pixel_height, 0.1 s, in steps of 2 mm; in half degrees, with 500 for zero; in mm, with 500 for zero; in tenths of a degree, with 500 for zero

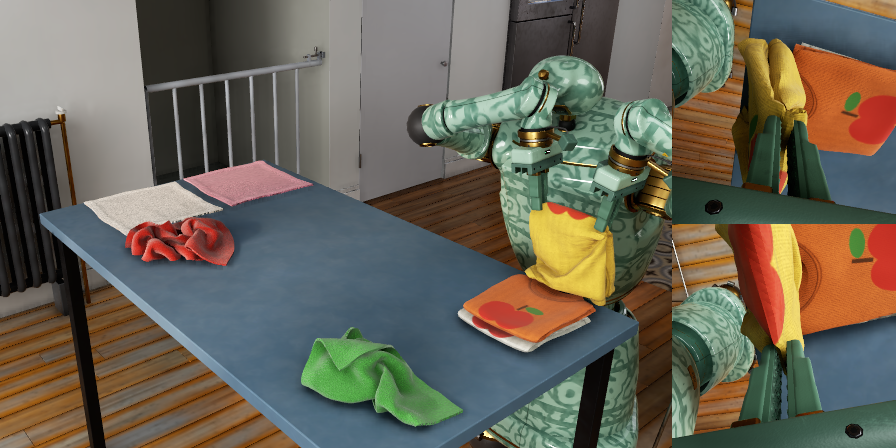R 412 550 1381, 13 98 -13, -73 0 -68, 7. L 507 549 1278, -13 98 14, -77 -1 -64, 8. Base. Camera 1553, 0 40 92, 100 0 0

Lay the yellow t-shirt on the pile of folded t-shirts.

R533213492500500500499 L596233493500500500499 B500500500
